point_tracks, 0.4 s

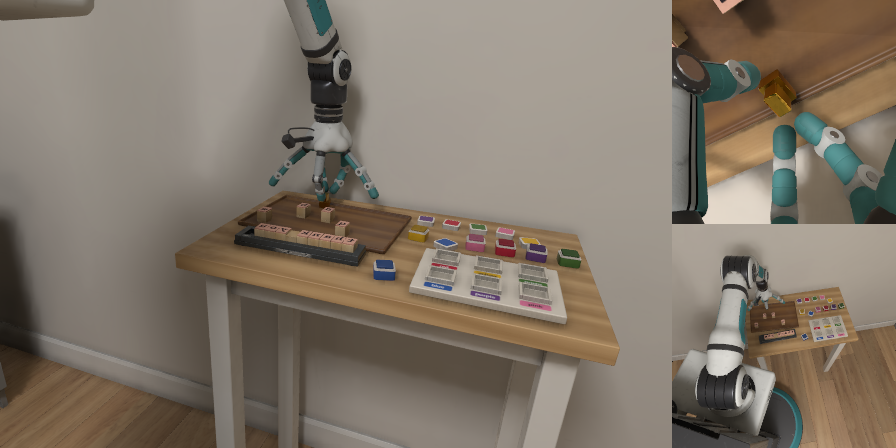R -19 -77 1000, -3 92 40, 28 -37 88, 32, tips 0 -39 146, 112 -36 129, 9 13 146, -9 13 147, -112 -36 129. Base. Camera 328, 4 -93 -36
0: (327.2, 133.5, 0.953)
1: (322.5, 191.6, 0.978)
2: (329.6, 184.4, 1.023)
3: (0.000, -0.039, 0.146)
4: (0.112, -0.036, 0.129)
5: (0.009, 0.013, 0.146)
6: (-0.009, 0.013, 0.147)
7: (-0.112, -0.036, 0.129)
base: (0.000, 0.000, 0.000)

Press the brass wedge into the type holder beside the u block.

0: (327.0, 137.2, 0.955)
1: (322.4, 195.1, 0.980)
2: (329.5, 187.7, 1.025)
4: (0.111, -0.036, 0.130)
7: (-0.111, -0.036, 0.130)
